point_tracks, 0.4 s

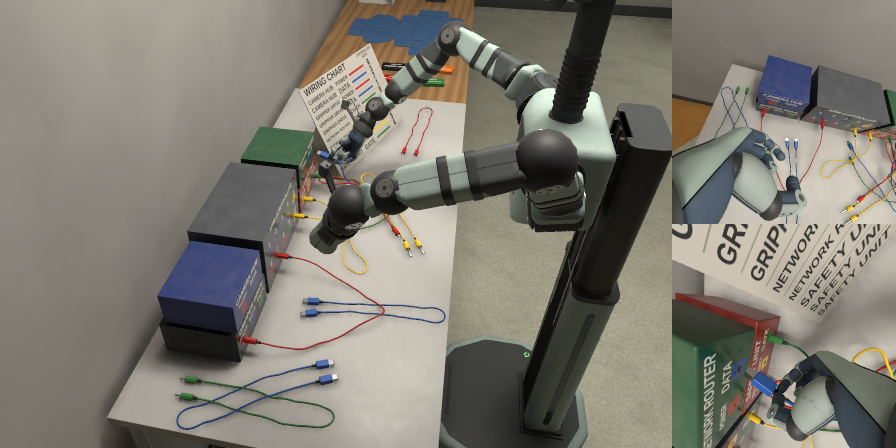R -16 -192 1683, -76 52 -39, 4 63 77, 0, tips 14 30 91, 16 44 92, 6 37 53, -8 36 47. L -1 7 1099, 29 -12 95, 69 -66 -30, 14, tips 14 -21 90, 14 -58 91, 5 -36 62, -8 -33 55. Base. Camera 1867, -1 -76 -65
0: (359.5, 139.3, 1.731)
1: (329.4, 155.8, 1.676)
2: (329.7, 160.6, 1.691)
3: (0.014, 0.030, 0.091)
4: (0.016, 0.044, 0.092)
5: (0.006, 0.037, 0.053)
6: (-0.008, 0.036, 0.047)
10: (314.1, 235.1, 0.985)
11: (340.6, 220.5, 1.094)
12: (328.6, 232.2, 1.104)
13: (0.014, -0.021, 0.090)
14: (0.014, -0.058, 0.091)
15: (0.005, -0.036, 0.062)
16: (-0.008, -0.033, 0.055)
base: (0.000, 0.000, 0.000)

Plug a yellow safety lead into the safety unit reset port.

0: (358.5, 139.3, 1.731)
1: (328.1, 155.4, 1.676)
2: (328.5, 160.4, 1.692)
3: (0.015, 0.035, 0.089)
4: (0.017, 0.039, 0.089)
5: (0.006, 0.037, 0.054)
6: (-0.008, 0.036, 0.048)
10: (314.4, 234.9, 0.985)
11: (340.9, 220.3, 1.094)
12: (328.8, 232.0, 1.104)
13: (0.014, -0.021, 0.091)
15: (0.005, -0.036, 0.063)
